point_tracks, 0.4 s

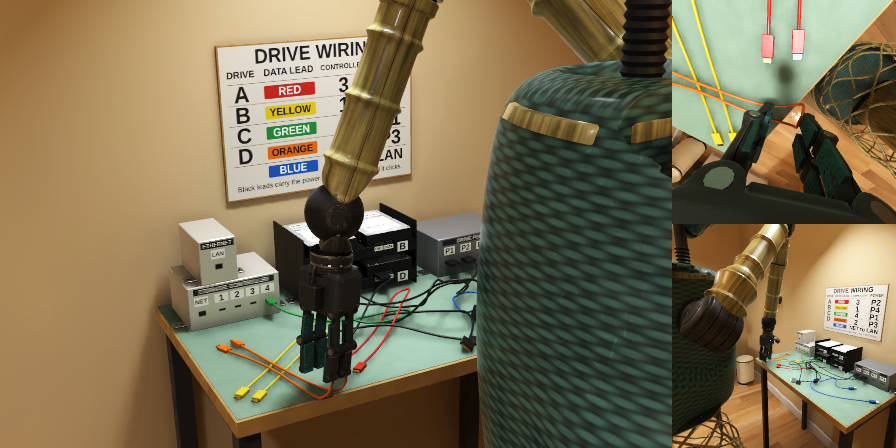R -16 209 1215, -6 98 20, 74 17 -65, 36. Base. Camera 619, -3 -95 -30
0: (328.9, 285.0, 1.192)
1: (310.9, 356.3, 1.234)
2: (338.2, 367.0, 1.197)
base: (0.000, 0.000, 0.000)

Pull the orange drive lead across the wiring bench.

0: (328.4, 263.5, 1.182)
1: (310.2, 336.1, 1.224)
2: (337.6, 346.3, 1.187)
